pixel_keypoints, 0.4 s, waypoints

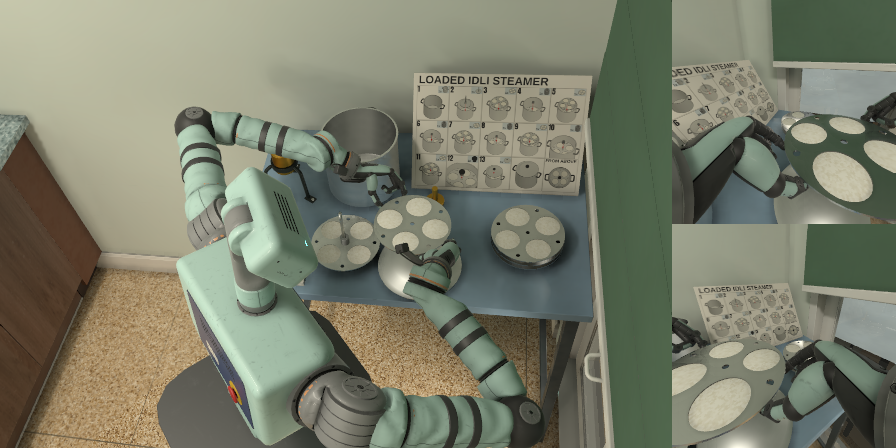R 209 56 1504, -23 -4 97, 88 -44 19, 29, tips 13 11 105, 13 68 105, 5 37 63. L 131 -52 1600, 44 88 15, -86 47 -21, 28, tips 13 -11 104, 13 -68 106, 6 -37 62. Base. Camera 1412, -12 -61 -78

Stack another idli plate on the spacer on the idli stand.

R618544500588544500604531499t500500500i500499500m500500500 L533394499549471500564458499t501499500i500500500m500500500 B498502506
